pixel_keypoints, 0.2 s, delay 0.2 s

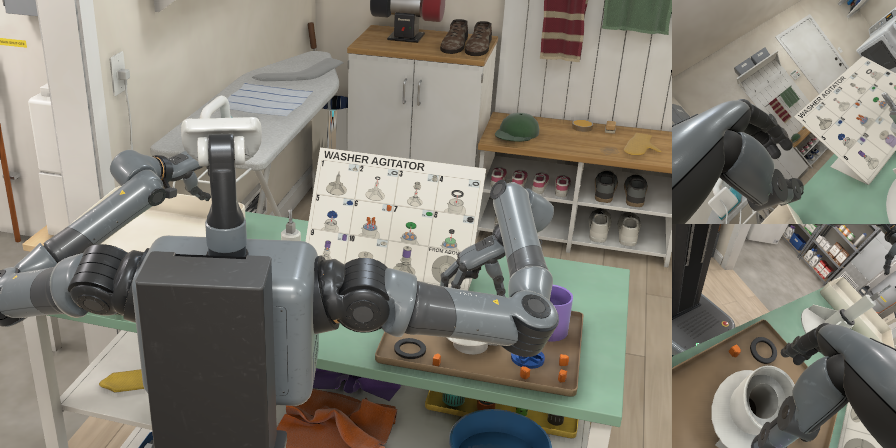R 293 152 1931, 0 88 47, -100 -1 1, 96, tips 17 -11 122, 29 102 125, 6 105 125, -13 40 67. L -277 -86 2045, 39 52 76, -55 79 -26, 36, tips 17 -20 123, 26 -73 124, 6 -73 124, -15 -73 121. Base. Camera 1161, 1 -89 -46

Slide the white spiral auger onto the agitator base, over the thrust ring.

R639550507662622507608622507t500500501i500502500m500500500r500500500 L350396500t500500500i500500500m500500500r500501500 B500500500
